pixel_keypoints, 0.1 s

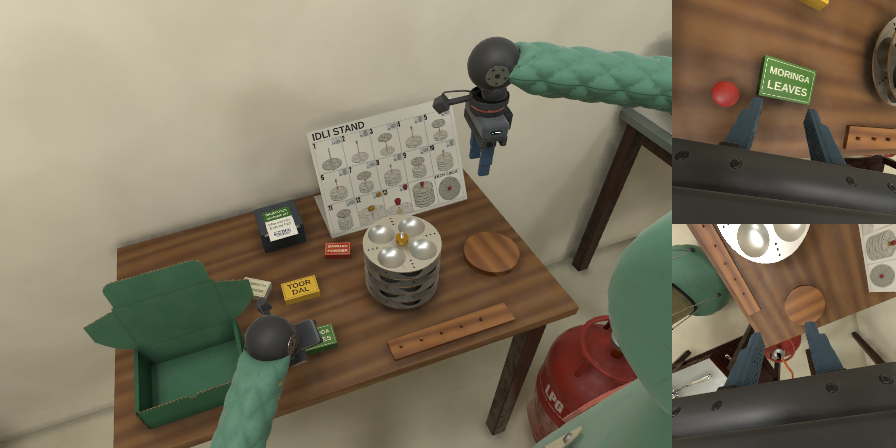R 288 -127 971, 9 70 71, -10 -70 71, 46. L -65 256 1041, 24 25 94, 90 -43 -11, 48. Base. Camera 991, -9 -70 -71

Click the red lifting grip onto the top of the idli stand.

R649328500646420500636390500 L444676502472679504442693498 B500500500
